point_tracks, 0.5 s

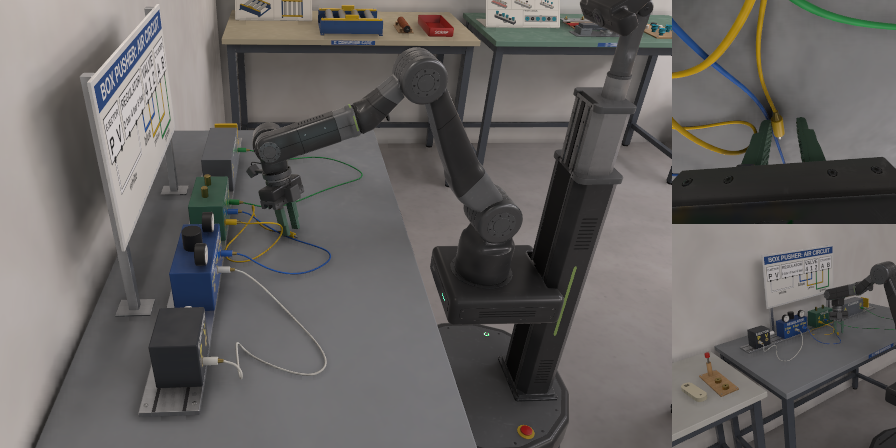R -113 8 1430, 19 90 40, 56 -43 71, 29. Base. Camera 791, 3 -85 -53
0: (278.3, 181.4, 1.383)
1: (283.3, 230.7, 1.413)
2: (295.3, 222.2, 1.447)
base: (0.000, 0.000, 0.000)

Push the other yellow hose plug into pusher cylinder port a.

0: (274.1, 181.9, 1.390)
1: (282.2, 231.3, 1.413)
2: (294.2, 222.8, 1.448)
